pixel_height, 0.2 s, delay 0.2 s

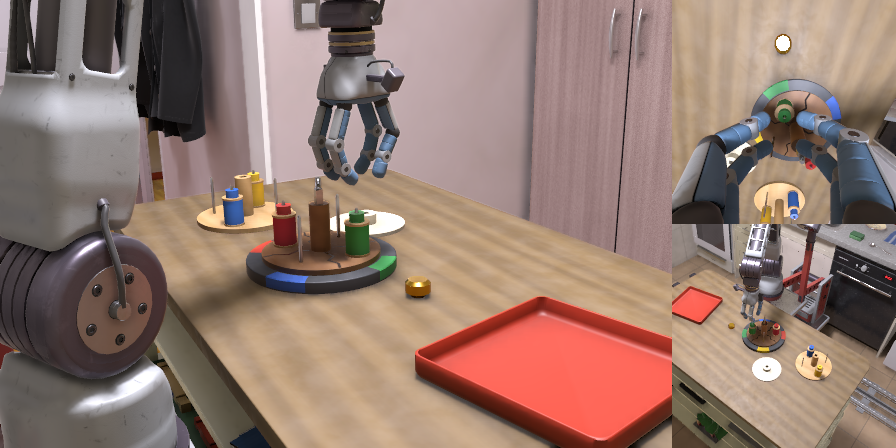R 18 226 976, 0 100 1, -78 1 -62, 28, tips 19 -22 146, 18 22 146, -18 22 146, -18 -22 146. Base. Camera 373, -1 30 96, 100 4 0

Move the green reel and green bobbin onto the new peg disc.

R355196107500500500499t500500500i500500500m500501500r500500500 B500500500
